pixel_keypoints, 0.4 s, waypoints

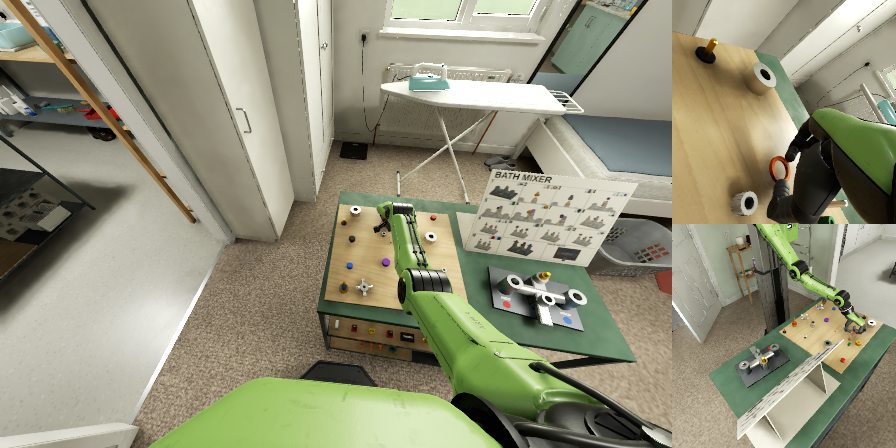R 201 -3 907, 25 52 81, -29 -76 58, 14, tips 17 26 106, 17 66 108, 6 44 70, -10 41 62. Base. Camera 734, 0 -60 -80

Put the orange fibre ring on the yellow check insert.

R556457433558490442556485436t500501500i500498499m500500501r500499501 B500500500
